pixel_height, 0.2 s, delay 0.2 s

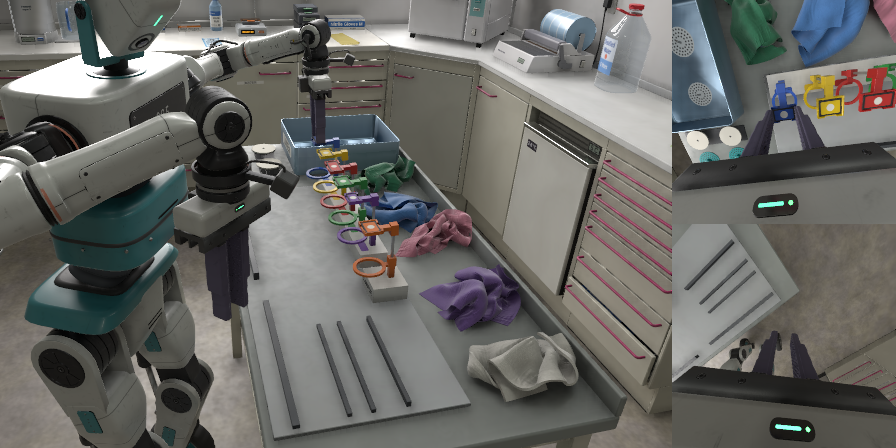R -126 485 640, 0 100 0, -51 0 -86, 24. L -28 557 1470, 5 100 1, 24 0 -97, 39. Base. Camera 738, 2 49 87, 100 -3 0

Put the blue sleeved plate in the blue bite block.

R229302253 L317134180500500499515
